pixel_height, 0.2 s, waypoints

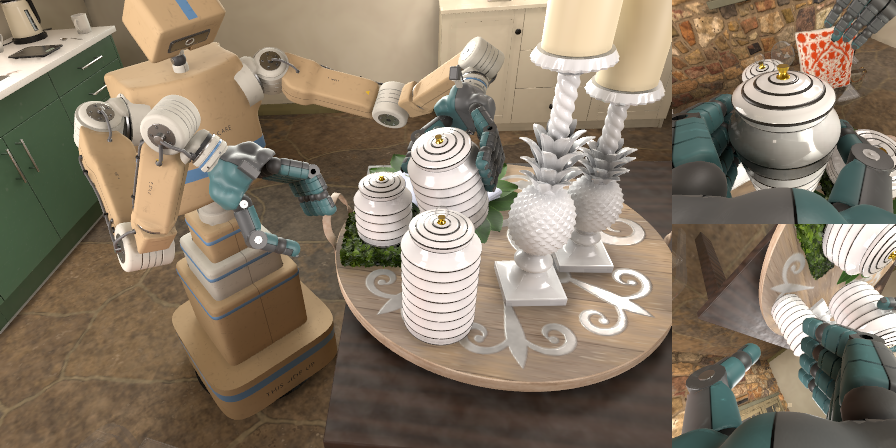R -109 495 667, 68 73 -7, 57 -46 69, 59, tips 0 -49 181, 43 36 184, 14 36 184, -14 36 184, -43 36 184. L 174 506 828, -39 51 -77, -86 11 50, 136, tips 0 83 180, 43 -79 183, 14 -79 183, -14 -79 183, -43 -79 183. Camera 802, -6 60 80, 99 10 0

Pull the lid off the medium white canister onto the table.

R322200332504497495481t500512500i500492500m500492500r500492500l500492500 L449164297505498491485t500465504i500516502m500517503r500517503l500517503
